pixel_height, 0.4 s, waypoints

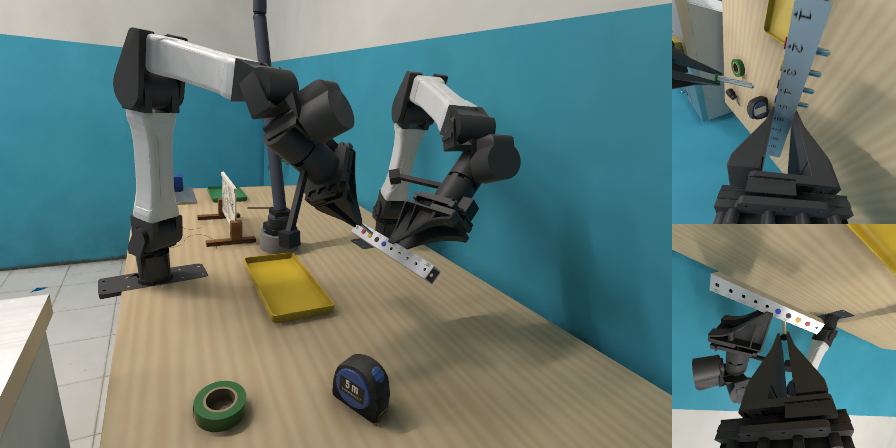R 46 194 584, 65 60 47, -75 44 49, 9. L 128 237 613, -52 75 -41, 62 66 42, 25. Camera 384, 2 33 94, 100 -8 0

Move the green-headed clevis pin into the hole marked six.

R366228183500500501491 L397241147500500500490
